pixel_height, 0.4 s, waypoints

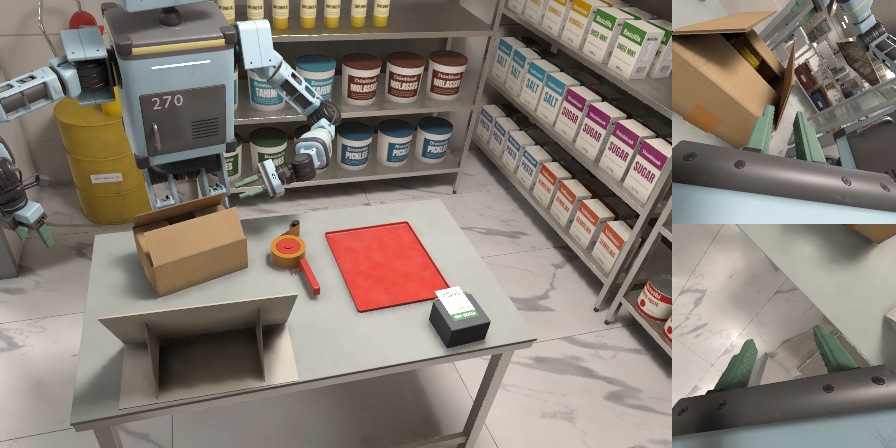R -698 901 1035, 7 99 16, 94 -1 -33, 70. L -231 943 1354, -90 21 -39, -43 -62 66, 25. Base. Camera 1124, 4 61 79, 100 -6 0

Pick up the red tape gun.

R035237225500500500500 L241189181500500500500 B489547548
